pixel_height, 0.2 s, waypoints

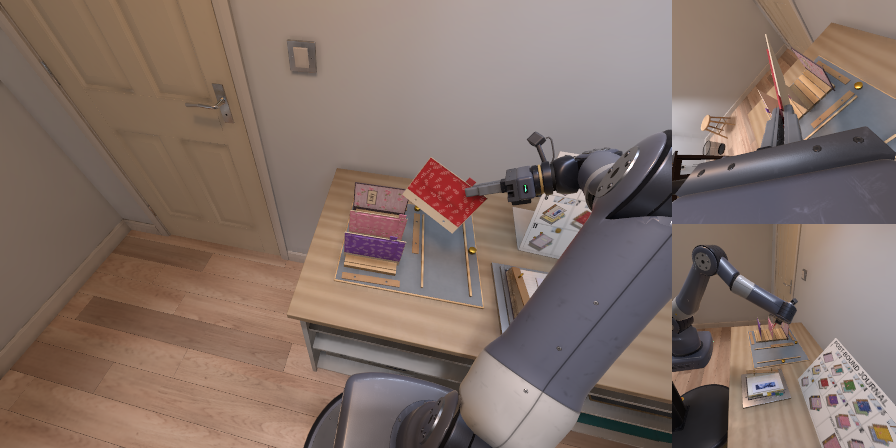R 320 468 489, -81 51 28, 50 37 78, 5. Base. Camera 731, 0 77 64, 100 0 0

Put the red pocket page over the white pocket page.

R485200255492511511495 B500500500
